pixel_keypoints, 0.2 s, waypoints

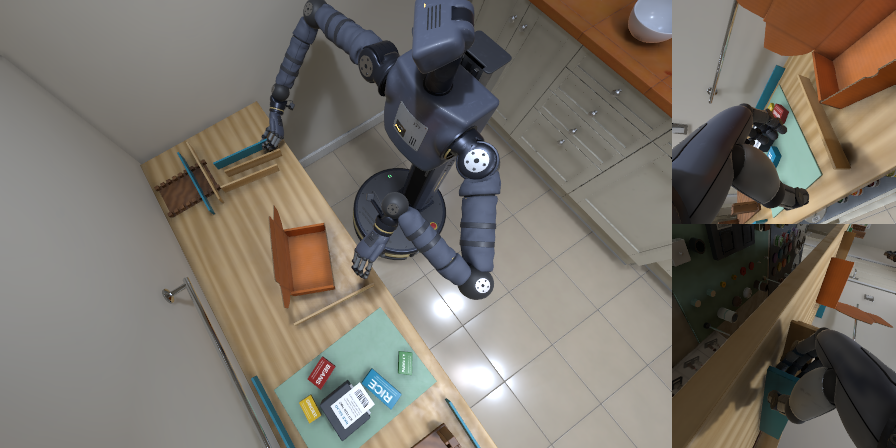R -302 -341 1364, -72 59 36, 56 81 -19, 24, tips 16 28 124, 20 66 126, 4 66 125, -12 66 121, -27 69 109. L 109 120 1007, 22 65 73, 84 -50 20, 75, tips 15 -2 125, 21 -91 125, 4 -92 125, -13 -92 122, -27 -92 108. Base. Camera 1995, -5 -31 -95

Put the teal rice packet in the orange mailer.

R448348499426371500433386498t499496501i501503500m500503501r500503501l500503500 L528520500546542501520568499t500500500i500500500m500500500r500500500l500499499 B500500500
